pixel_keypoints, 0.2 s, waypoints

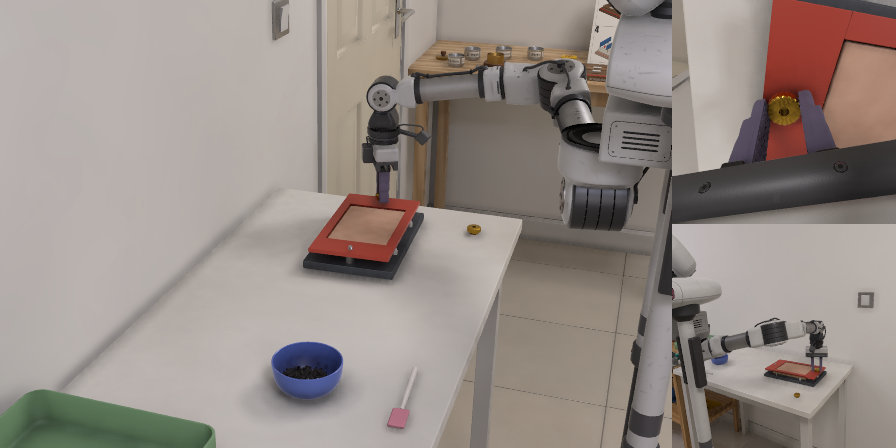R 101 -66 2028, 0 91 41, 10 41 -91, 28. Base. Camera 825, 0 -91 -41

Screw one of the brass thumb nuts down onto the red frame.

R546375500543446502547462497 B500500500
